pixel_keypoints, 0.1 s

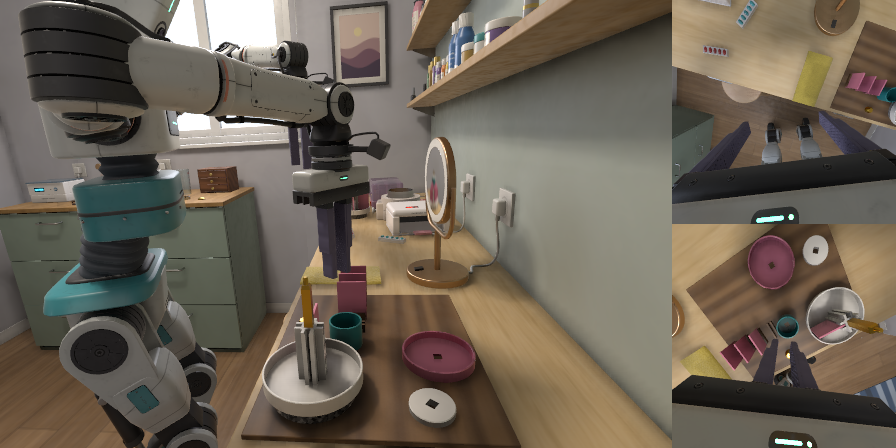R 2 73 585, 5 97 25, -69 21 -69, 22. L -91 -163 917, 5 97 25, 33 22 -92, 128. Base. Camera 361, -5 -97 -25

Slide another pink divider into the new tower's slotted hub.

R501454528510550529497563523 L461336500 B500500500
